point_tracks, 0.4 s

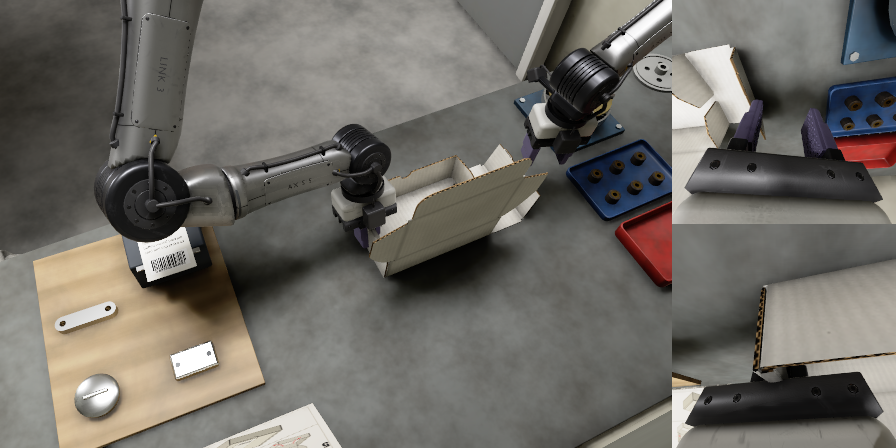R 53 18 980, 9 72 69, 91 -34 24, 9. L 369 -125 997, -2 52 85, 100 -6 7, 50. Base. Camera 866, 2 -52 -85
0: (361.2, 180.1, 0.897)
1: (358.0, 236.5, 0.976)
2: (373.0, 230.7, 0.983)
10: (569.4, 104.6, 0.894)
11: (562.8, 151.0, 0.999)
12: (524.4, 153.1, 0.994)
base: (0.000, 0.000, 0.000)

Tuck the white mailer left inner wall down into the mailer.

0: (359.1, 181.9, 0.908)
1: (359.3, 238.2, 0.985)
2: (369.6, 234.3, 0.990)
10: (557.5, 121.7, 0.936)
11: (550.0, 160.4, 1.046)
12: (517.4, 170.8, 1.032)
